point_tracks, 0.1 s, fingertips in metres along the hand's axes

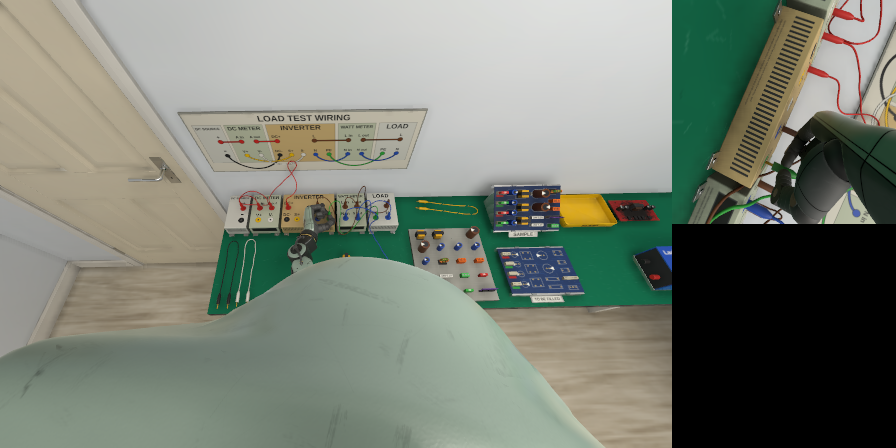R -21 -43 1066, 77 -34 54, -60 -69 41, 0, tips 23 44 128, 25 67 130, 8 54 76, -14 52 67. Base. Head 15 61. Camera 1001, 0 -48 -88
0: (305.2, 222.4, 1.000)
1: (331.3, 214.0, 1.061)
2: (328.4, 210.6, 1.070)
3 thumb: (0.023, 0.044, 0.128)
4 index: (0.025, 0.067, 0.130)
5 middle: (0.008, 0.054, 0.076)
6 ring: (-0.014, 0.052, 0.067)
base: (0.000, 0.000, 0.000)
head: (0.263, 1.072)

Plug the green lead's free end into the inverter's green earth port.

0: (305.2, 222.3, 1.001)
1: (331.3, 213.9, 1.062)
2: (328.4, 210.6, 1.071)
3 thumb: (0.027, 0.065, 0.116)
4 index: (0.030, 0.047, 0.116)
head: (0.265, 1.072)
